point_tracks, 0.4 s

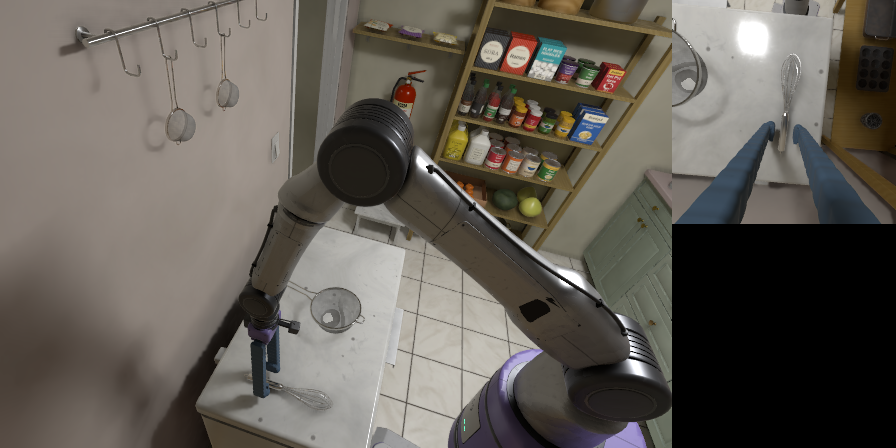R -206 456 1053, -11 75 66, -30 61 -74, 48. Camera 1112, 12 -75 -66
0: (265.2, 355.7, 0.974)
1: (271.0, 365.4, 1.078)
2: (260.9, 386.6, 1.028)

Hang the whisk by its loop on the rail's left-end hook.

0: (265.5, 360.8, 0.992)
1: (270.4, 371.6, 1.092)
2: (262.2, 389.0, 1.050)
